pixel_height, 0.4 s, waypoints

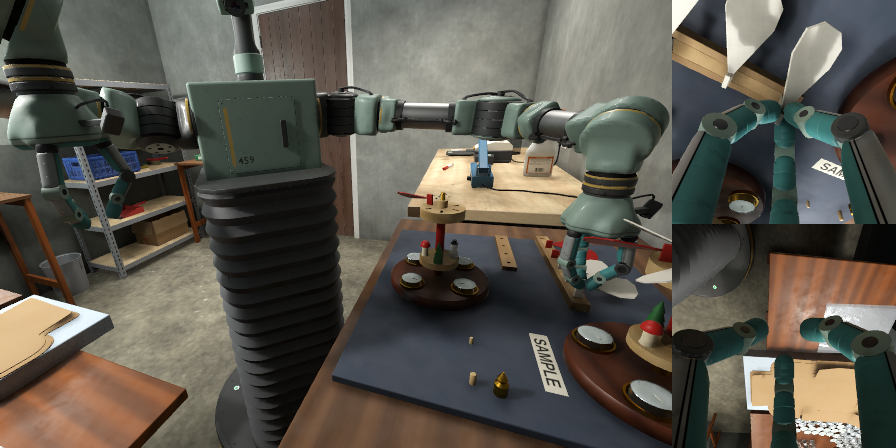R -342 109 390, 0 100 0, -72 0 -69, 31, tips 0 -23 146, 20 12 147, -20 12 146. L 397 287 439, 0 100 0, 62 0 -78, 3, tips 0 8 147, 9 -6 148, -8 -3 146. Base. Camera 352, -2 35 94, 100 6 0

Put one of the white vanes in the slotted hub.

R090212243500500500499t500500500i500500500m500500500 L534223152501452499497t500494497i489507494m507500497 B500500500
